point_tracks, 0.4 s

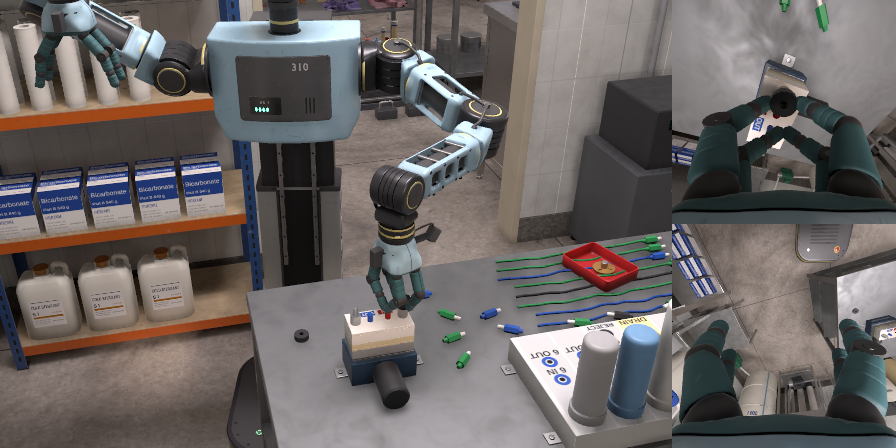R -449 -259 1298, 2 86 50, 100 0 -4, 112, tips 19 -66 131, 19 66 131, -19 66 131, -19 -66 131. L 102 136 1279, 2 87 50, 54 41 -73, 20, tips 18 18 130, 19 -19 131, -19 -6 127, -19 5 127. Base. Camera 908, -2 -86 -50
0: (65.4, 6.7, 1.237)
1: (42.5, 76.1, 1.301)
2: (116.3, 75.5, 1.295)
3: (0.019, -0.066, 0.131)
4: (0.019, 0.066, 0.131)
5: (-0.019, 0.066, 0.131)
6: (-0.019, -0.066, 0.131)
10: (395.2, 242.5, 1.218)
11: (400.8, 307.3, 1.264)
12: (387.0, 295.9, 1.293)
13: (0.018, 0.018, 0.130)
14: (0.019, -0.019, 0.131)
15: (-0.019, -0.006, 0.127)
16: (-0.019, 0.005, 0.127)
base: (0.000, 0.000, 0.000)

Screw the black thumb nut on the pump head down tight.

0: (65.4, 6.6, 1.238)
1: (42.4, 75.9, 1.301)
2: (116.3, 75.3, 1.296)
10: (394.2, 236.0, 1.235)
11: (389.9, 298.4, 1.286)
12: (395.9, 291.0, 1.305)
13: (0.018, 0.004, 0.125)
14: (0.019, 0.004, 0.121)
15: (-0.019, 0.004, 0.121)
16: (-0.019, -0.005, 0.121)
